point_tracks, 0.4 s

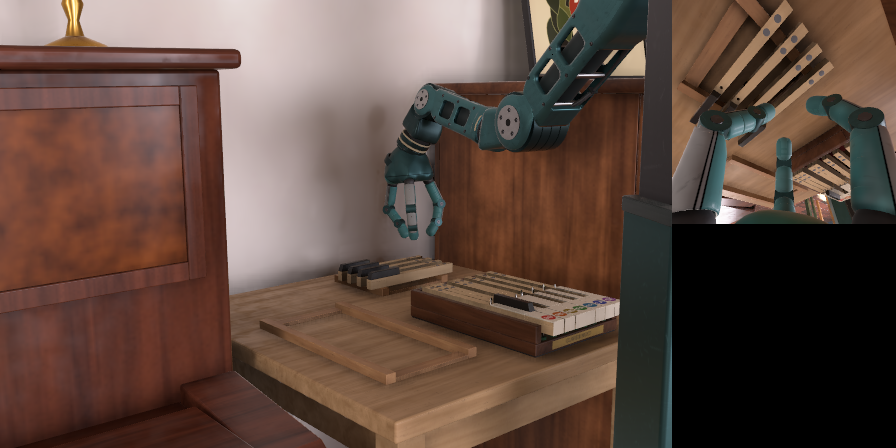R 149 12 1459, 9 99 7, 79 -3 -61, 43, tips 0 -20 152, 30 17 153, -30 18 153. Base. Camera 371, -2 -98 -17
0: (407.6, 166.5, 1.450)
1: (399.0, 229.6, 1.478)
2: (427.2, 228.8, 1.439)
3: (0.000, -0.020, 0.152)
4: (0.030, 0.017, 0.153)
5: (-0.030, 0.018, 0.153)
base: (0.000, 0.000, 0.000)

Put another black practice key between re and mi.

0: (403.4, 160.3, 1.508)
1: (393.4, 218.3, 1.553)
2: (414.6, 222.1, 1.504)
4: (0.030, 0.018, 0.153)
5: (-0.030, 0.018, 0.152)
